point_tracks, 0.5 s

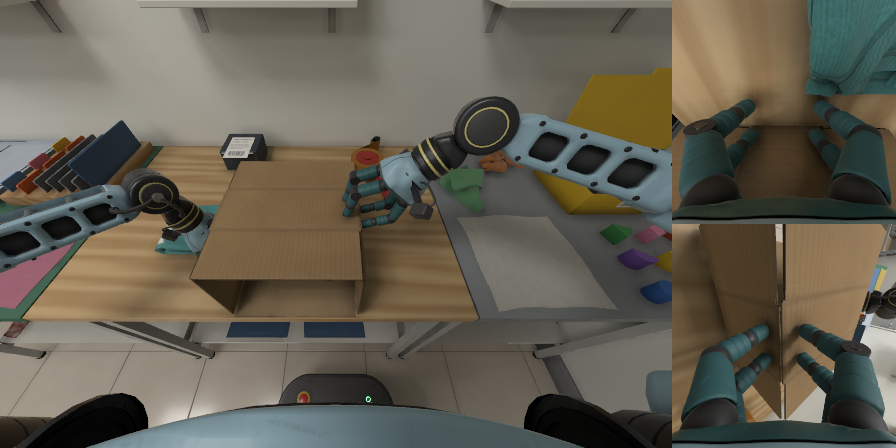R 40 -27 420, -68 46 58, -74 -42 -53, 30, tips 18 -23 131, 19 23 130, -19 22 131, -19 -23 131. L -245 75 547, 31 59 74, 0 -78 62, 60, tips 18 38 131, 19 -38 131, -19 -38 131, -19 38 131. Base. Head 0 52. Camera 498, 0 -62 -78
0: (413.3, 170.3, 0.351)
1: (365.5, 214.3, 0.433)
2: (347.2, 202.2, 0.407)
3: (0.018, -0.023, 0.131)
4: (0.019, 0.023, 0.130)
5: (-0.019, 0.022, 0.131)
6: (-0.019, -0.023, 0.131)
10: (195.6, 224.7, 0.458)
11: (238.2, 240.1, 0.572)
12: (228.9, 268.7, 0.522)
13: (0.018, 0.038, 0.131)
14: (0.019, -0.038, 0.131)
15: (-0.019, -0.038, 0.131)
16: (-0.019, 0.038, 0.131)
base: (0.000, 0.000, 0.000)
head: (0.001, 0.900)

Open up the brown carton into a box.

0: (403.6, 171.9, 0.352)
1: (359.1, 215.7, 0.436)
2: (340.0, 204.1, 0.410)
3: (0.019, -0.023, 0.131)
5: (-0.019, 0.023, 0.130)
6: (-0.019, -0.022, 0.131)
10: (191.8, 224.8, 0.460)
11: (237.9, 239.4, 0.571)
12: (228.4, 268.2, 0.521)
15: (-0.019, -0.038, 0.132)
16: (-0.019, 0.038, 0.132)
